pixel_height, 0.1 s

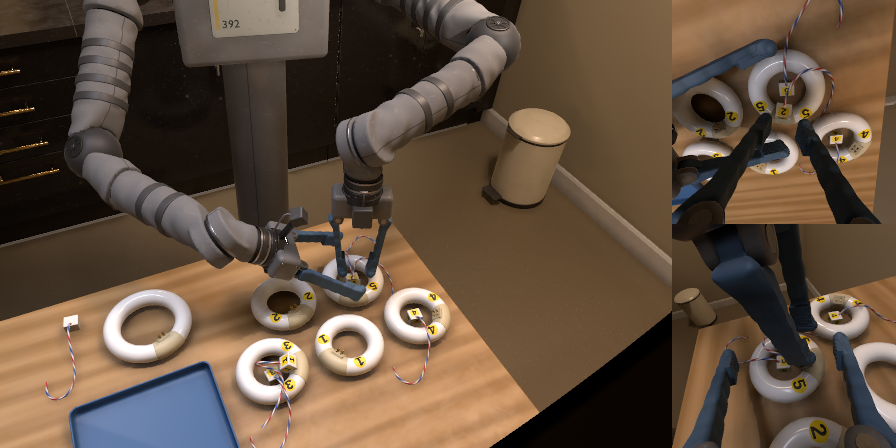R 50 769 684, 84 49 24, 28 -1 -96, 124. L 68 752 665, 0 99 -16, 100 0 1, 33. Camera 835, 3 70 72, 100 -4 0

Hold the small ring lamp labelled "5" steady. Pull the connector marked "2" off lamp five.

R346265061503502498500 L355268078499501500500
